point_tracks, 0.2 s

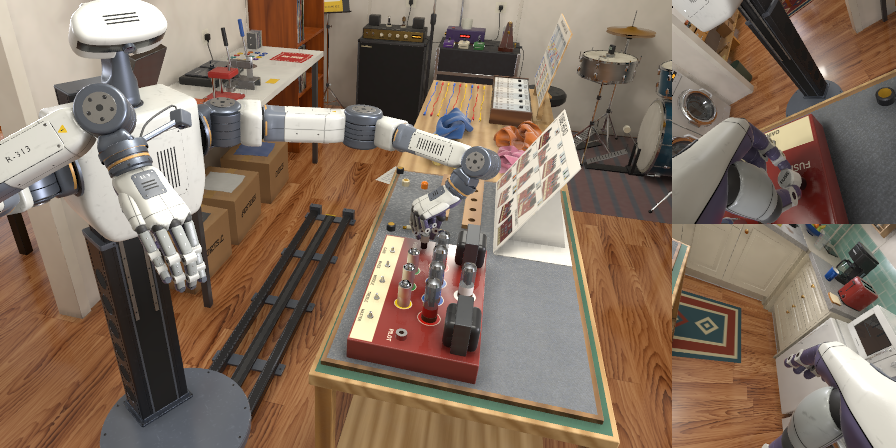R -233 50 788, -2 86 51, 70 38 -61, 96, tips 15 -12 123, 21 106 124, 4 106 125, -13 107 122, -28 104 102. L 216 26 1308, 1 85 53, 100 -1 1, 6, tips 16 -33 124, 16 -63 125, 7 -45 63, -10 -43 56, -22 -41 50. Base. Camera 788, 2 -86 -51
0: (162.0, 183.8, 0.726)
1: (154.3, 241.9, 0.823)
2: (196.0, 275.1, 0.753)
3: (0.015, -0.012, 0.123)
4: (0.021, 0.106, 0.124)
5: (0.004, 0.106, 0.125)
6: (-0.013, 0.107, 0.122)
7: (-0.028, 0.104, 0.102)
10: (428.8, 189.8, 1.244)
11: (430.1, 233.7, 1.308)
12: (419.4, 233.9, 1.308)
13: (0.016, -0.033, 0.124)
14: (0.016, -0.063, 0.125)
15: (0.007, -0.045, 0.063)
16: (-0.010, -0.043, 0.056)
17: (-0.022, -0.041, 0.050)
base: (0.000, 0.000, 0.000)

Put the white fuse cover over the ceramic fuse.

0: (162.5, 184.0, 0.727)
1: (154.7, 242.0, 0.823)
2: (196.4, 275.3, 0.753)
10: (429.0, 190.1, 1.246)
11: (429.2, 234.0, 1.309)
12: (420.9, 234.1, 1.309)
13: (0.016, -0.039, 0.123)
14: (0.017, -0.057, 0.124)
16: (-0.011, -0.043, 0.056)
17: (-0.021, -0.041, 0.051)
